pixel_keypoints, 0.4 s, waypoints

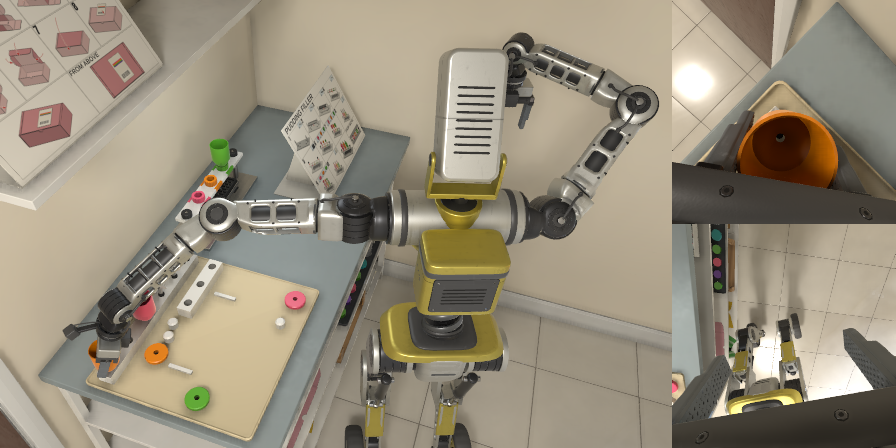R 424 -263 1477, -2 72 70, 100 -1 4, 110. L -552 325 1343, -38 71 59, -22 -69 69, 57. Base. Camera 1250, 2 -72 -70

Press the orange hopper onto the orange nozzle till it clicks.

R671288500 L274617480268646481264682485 B500500500
